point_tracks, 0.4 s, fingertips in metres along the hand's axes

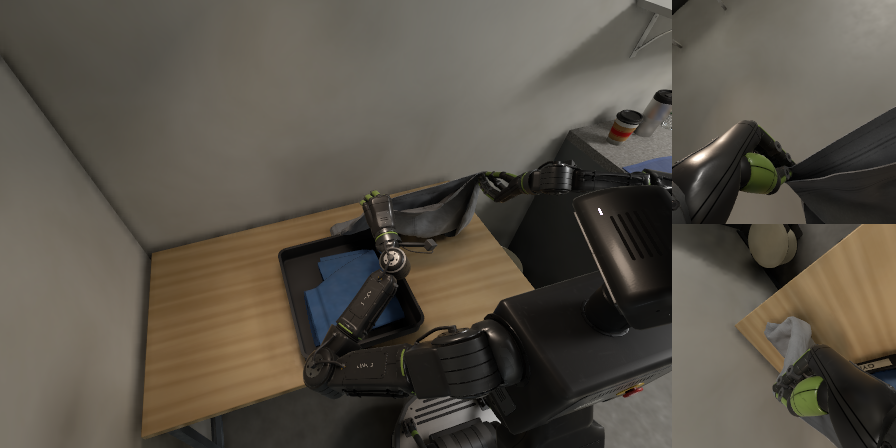R 457 -147 1070, -52 -55 65, 10 72 69, 0, tips 14 46 123, 22 51 126, 4 52 127, -12 47 122, -27 48 109. L 115 -65 1008, -14 -32 94, 14 93 34, 0, tips 12 -43 123, 21 -48 125, 4 -51 127, -12 -47 122, -27 -49 109. Base. Camera 1029, -4 -66 -75
0: (521.2, 194.2, 0.992)
1: (487.6, 171.5, 1.063)
2: (486.3, 176.9, 1.077)
3 thumb: (0.014, 0.046, 0.123)
4 index: (0.022, 0.051, 0.126)
5 middle: (0.004, 0.052, 0.127)
6 ring: (-0.012, 0.047, 0.122)
7 little: (-0.027, 0.048, 0.109)
10: (387.4, 212.2, 0.896)
11: (376.1, 203.3, 1.012)
12: (375.3, 196.6, 1.005)
13 thumb: (0.012, -0.043, 0.123)
14 index: (0.021, -0.048, 0.125)
15 middle: (0.004, -0.051, 0.127)
16 ring: (-0.012, -0.047, 0.122)
17 little: (-0.027, -0.049, 0.109)
base: (0.000, 0.000, 0.000)

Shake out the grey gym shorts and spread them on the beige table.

0: (525.8, 208.9, 0.993)
1: (491.1, 186.4, 1.066)
2: (489.9, 191.6, 1.079)
3 thumb: (0.022, 0.084, 0.098)
4 index: (0.018, 0.024, 0.111)
5 middle: (0.005, 0.036, 0.118)
10: (390.8, 228.9, 0.896)
11: (378.9, 218.4, 1.012)
12: (378.2, 211.8, 1.005)
13 thumb: (0.022, -0.084, 0.096)
14 index: (0.018, -0.024, 0.110)
15 middle: (0.005, -0.034, 0.117)
16 ring: (-0.012, -0.048, 0.122)
